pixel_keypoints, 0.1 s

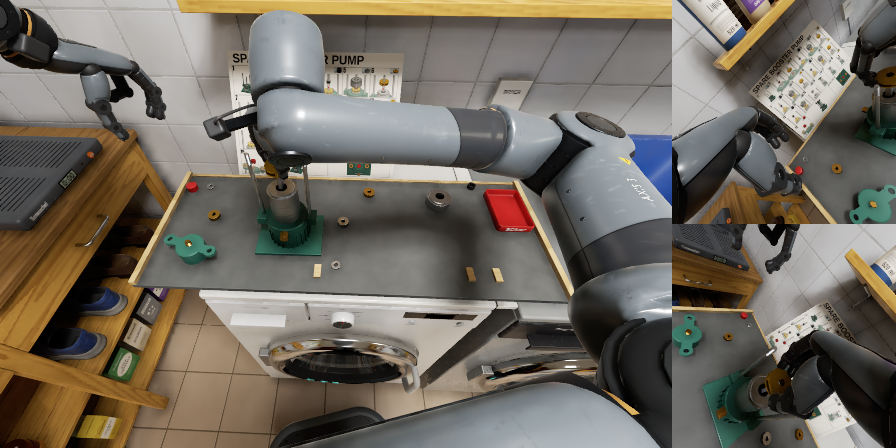R -104 -107 493, 6 59 80, -50 -68 54, 36, tips 17 19 123, 26 71 125, 6 70 125, -13 42 56. L -330 -173 480, 1 63 78, -39 72 -58, 52, tips 17 -12 124, 27 -81 125, 6 -81 125, -13 -40 66. Base. Head -12 52. Camera 544, 0 -62 -78

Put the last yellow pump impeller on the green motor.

R421315518444422524436403507t501515497i499491498m500492498r500500501 L255223499284362496320327502t500500500i500500500m500500500r500500500 B500500500
